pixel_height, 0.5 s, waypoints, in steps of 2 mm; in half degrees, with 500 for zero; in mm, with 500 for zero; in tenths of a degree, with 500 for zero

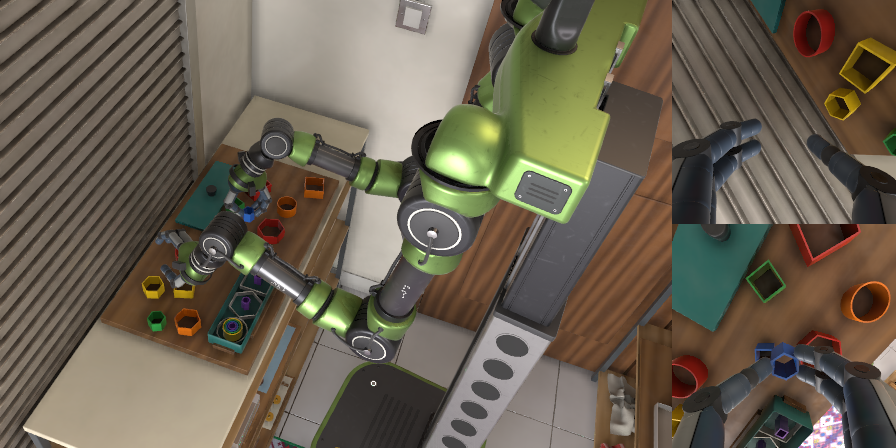R -88 1214 1088, 2 100 3, 94 -3 35, 20, tips 0 -19 145, 12 18 146, -12 19 146. L -248 1151 884, -63 53 56, 6 76 -65, 45, tips 0 32 145, 12 -30 147, -12 -30 147. Base. Camera 2162, 8 75 66, 99 -11 0

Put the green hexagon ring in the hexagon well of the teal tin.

R247260474500471499486t500508497i500495498m500493498 L132258514555426484501t500499500i500500500m500500500 B500500500
